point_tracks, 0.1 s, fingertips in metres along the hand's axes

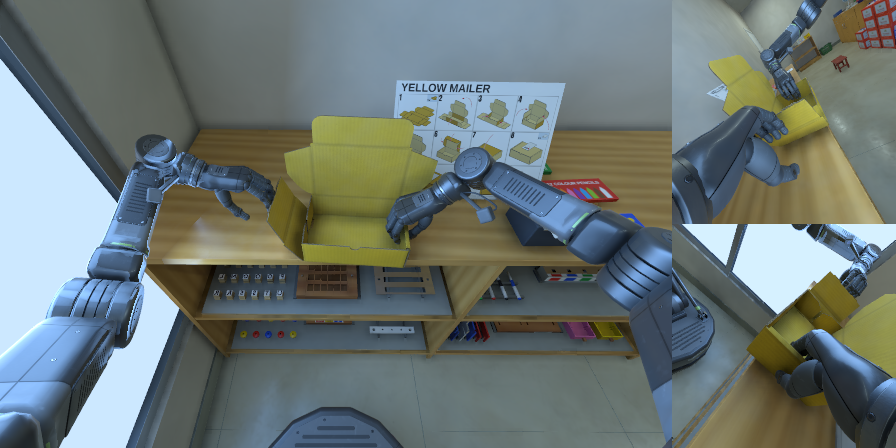R 165 34 691, -9 66 75, -99 5 -15, 3, tips 16 42 121, 20 61 125, 5 58 124, -12 56 120, -28 58 109. L -183 -30 659, 41 63 66, -91 31 26, 50, tips 15 -14 124, 21 -79 125, 4 -79 125, -13 -80 122, -28 -82 109. Base. Head 0 47. Camera 570, 0 -66 -75
0: (418.0, 201.8, 0.601)
1: (407.4, 236.9, 0.693)
2: (398.6, 237.4, 0.689)
3 thumb: (0.016, 0.042, 0.121)
4 index: (0.020, 0.061, 0.125)
5 middle: (0.005, 0.058, 0.124)
6 ring: (-0.012, 0.056, 0.120)
7 little: (-0.028, 0.058, 0.109)
10: (221.2, 170.9, 0.580)
11: (243.4, 214.8, 0.668)
12: (269.0, 204.9, 0.650)
13 thumb: (0.015, -0.014, 0.124)
14 index: (0.021, -0.079, 0.125)
15 middle: (0.004, -0.079, 0.125)
16 ring: (-0.013, -0.080, 0.122)
17 little: (-0.028, -0.082, 0.109)
base: (0.000, 0.000, 0.000)
head: (0.000, 0.820)

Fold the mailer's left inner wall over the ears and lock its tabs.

0: (417.8, 204.4, 0.607)
1: (407.2, 238.9, 0.698)
2: (399.4, 239.4, 0.695)
3 thumb: (0.016, 0.068, 0.108)
4 index: (0.020, 0.033, 0.112)
5 middle: (0.005, 0.047, 0.119)
6 ring: (-0.011, 0.052, 0.118)
10: (237.6, 160.1, 0.560)
11: (250.9, 206.2, 0.651)
12: (279.2, 200.4, 0.636)
14 index: (0.021, -0.080, 0.125)
